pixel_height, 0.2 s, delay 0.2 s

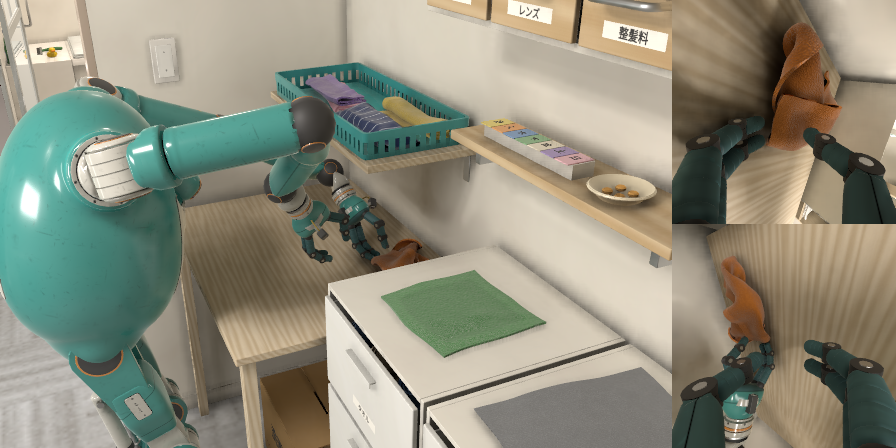R -21 755 1449, 47 81 37, -75 58 -31, 44, tips 0 -31 145, 12 30 147, -12 30 147. L 84 829 1569, 50 67 -55, 47 -74 -48, 42, tips 0 30 146, 12 -29 147, -12 -29 147. Base. Camera 868, -1 43 90, 100 3 0

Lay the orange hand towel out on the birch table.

R334244113500500500501t500501500i500500500m500500500 L381250039500500500505t500502500i500498500m500498500 B500500500
